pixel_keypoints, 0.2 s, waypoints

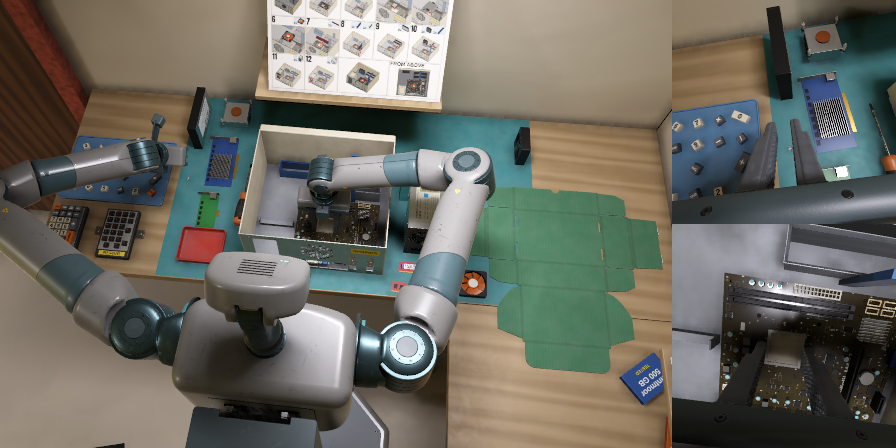R -29 4 1708, 0 45 89, 99 10 -5, 46. L -422 -190 1697, 7 -14 99, 99 9 -6, 18. Base. Camera 2401, -1 -45 -89

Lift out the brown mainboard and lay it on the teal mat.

R487458478477489479498493479 L327395500 B501500500
